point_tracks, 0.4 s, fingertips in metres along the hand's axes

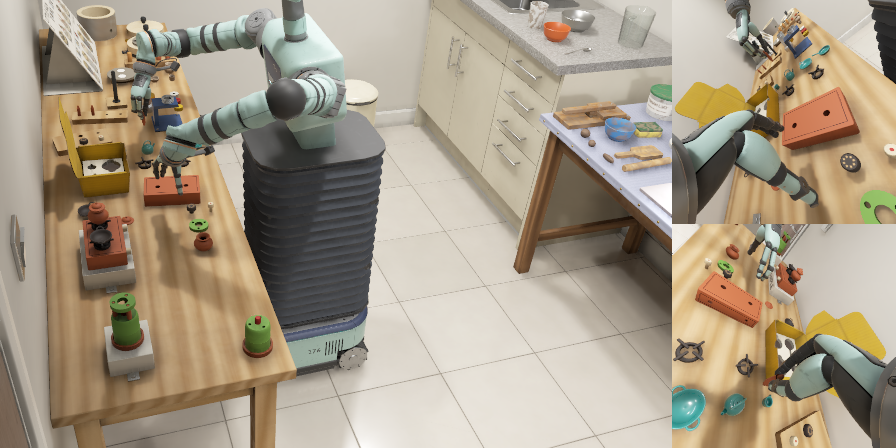R -559 -316 2106, -7 80 60, -29 56 -78, 0, tips 12 29 105, 14 48 105, 5 37 59. L -431 -107 1891, -6 80 59, 65 48 -59, 81, tips 13 10 103, 18 -89 104, 3 -90 105. Base. Camera 1164, 7 -80 -59
0: (137.9, 75.6, 2.035)
1: (143.6, 112.2, 2.114)
2: (140.1, 115.3, 2.098)
3 thumb: (0.012, 0.029, 0.105)
4 index: (0.014, 0.048, 0.105)
5 middle: (0.005, 0.037, 0.059)
10: (165.6, 141.8, 1.820)
11: (179.3, 190.8, 1.862)
12: (159.3, 173.4, 1.921)
13 thumb: (0.013, 0.010, 0.103)
14 index: (0.018, -0.089, 0.104)
15 middle: (0.003, -0.090, 0.105)
base: (0.000, 0.000, 0.000)

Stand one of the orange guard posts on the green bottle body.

0: (147.0, 79.0, 1.996)
1: (152.4, 116.4, 2.075)
2: (149.0, 119.5, 2.059)
3 thumb: (0.014, 0.033, 0.104)
4 index: (0.014, 0.045, 0.104)
5 middle: (0.005, 0.037, 0.058)
10: (165.7, 141.9, 1.820)
11: (179.4, 190.9, 1.862)
12: (159.4, 173.4, 1.921)
